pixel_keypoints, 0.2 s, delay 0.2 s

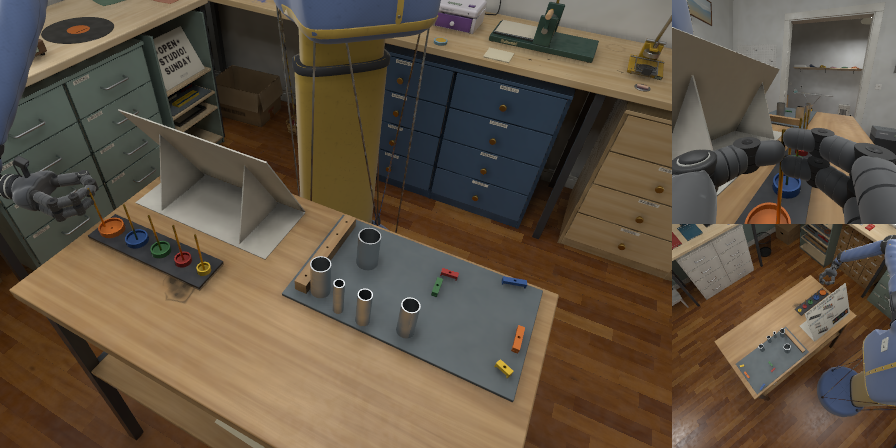R -567 -66 1078, 99 11 -9, -14 68 -72, 0, tips 0 -11 159, 15 8 160, -15 8 160. Base. Camera 853, 3 -72 -70

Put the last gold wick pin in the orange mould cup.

R210447505261452506256460506t500514490i500488493m500488493
